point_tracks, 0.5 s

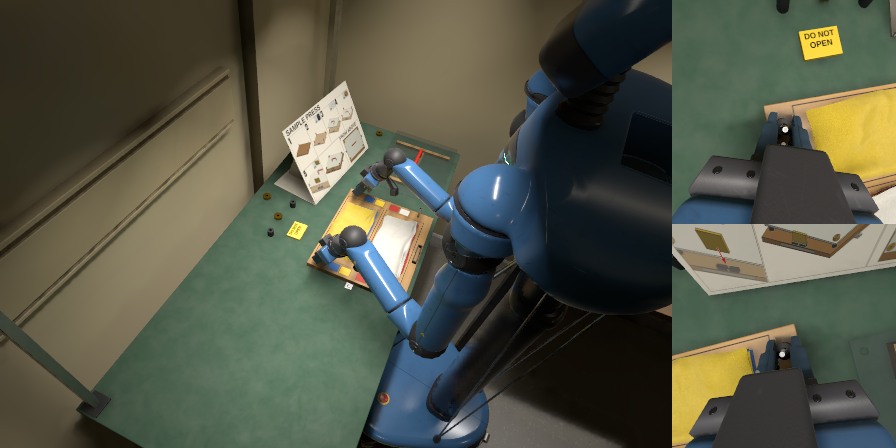R 84 -128 1503, -50 39 78, 47 -64 61, 20. L -52 104 1287, -44 28 85, 68 -51 52, 20. Base. Camera 1069, 9 -65 -75
0: (375.9, 173.4, 1.409)
1: (355.1, 192.0, 1.490)
2: (359.8, 185.7, 1.515)
10: (335.4, 246.8, 1.185)
11: (323.2, 252.1, 1.298)
12: (314.5, 259.0, 1.277)
base: (0.000, 0.000, 0.000)

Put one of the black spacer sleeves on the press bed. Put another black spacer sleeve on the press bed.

0: (375.7, 174.7, 1.413)
1: (356.2, 191.6, 1.500)
2: (358.6, 188.4, 1.513)
10: (335.2, 247.9, 1.189)
11: (321.0, 254.8, 1.297)
12: (316.5, 258.3, 1.286)
